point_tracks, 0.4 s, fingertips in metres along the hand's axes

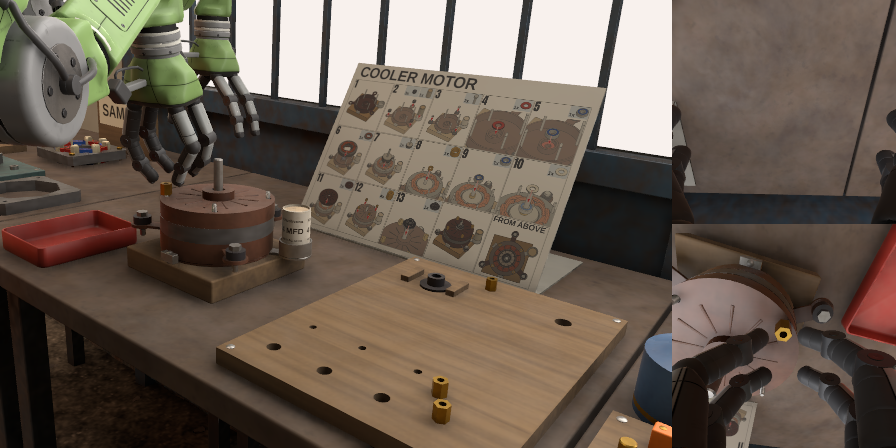R -215 -72 828, 1 89 45, -93 -16 33, 22, tips 18 -19 146, 18 19 147, -18 19 146, -18 -19 146. L -217 -171 1109, -6 95 30, -79 -23 57, 126, tips 19 86 139, 18 -86 139, -18 -86 139, -18 87 139. Base. Camera 307, 6 -95 -30
0: (159.5, 76.8, 0.775)
1: (185.4, 170.1, 0.821)
2: (158.1, 166.0, 0.835)
3 thumb: (0.018, -0.019, 0.146)
4 index: (0.018, 0.019, 0.147)
5 middle: (-0.018, 0.019, 0.146)
6 ring: (-0.018, -0.019, 0.146)
10: (211.3, 55.1, 1.073)
11: (184.4, 119.9, 1.151)
12: (240.4, 131.6, 1.067)
13 thumb: (0.019, 0.086, 0.139)
14 index: (0.018, -0.086, 0.139)
15 middle: (-0.018, -0.086, 0.139)
16 ring: (-0.018, 0.087, 0.139)
base: (0.000, 0.000, 0.000)

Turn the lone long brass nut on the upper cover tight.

0: (162.8, 76.9, 0.775)
1: (175.5, 166.4, 0.838)
2: (143.8, 168.8, 0.815)
4 index: (0.018, 0.020, 0.147)
10: (211.3, 55.1, 1.073)
11: (184.3, 119.9, 1.151)
12: (240.4, 131.6, 1.067)
13 thumb: (0.019, 0.087, 0.139)
14 index: (0.018, -0.087, 0.139)
15 middle: (-0.018, -0.085, 0.140)
